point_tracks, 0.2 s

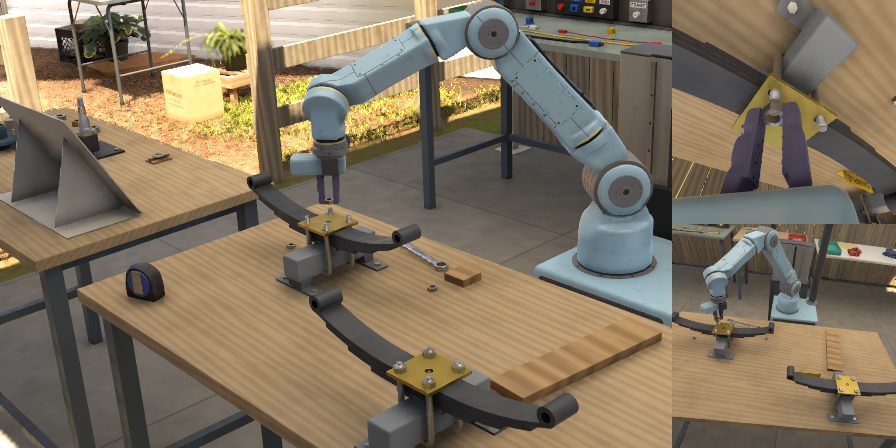R -5 -53 1955, 6 93 37, 100 -4 -6, 16. Camera 824, -7 -93 -37
0: (328.5, 137.0, 1.910)
1: (323.2, 196.3, 1.956)
2: (341.4, 195.6, 1.954)

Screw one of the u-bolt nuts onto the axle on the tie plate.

0: (328.1, 137.5, 1.911)
1: (326.8, 196.7, 1.956)
2: (337.0, 196.3, 1.955)
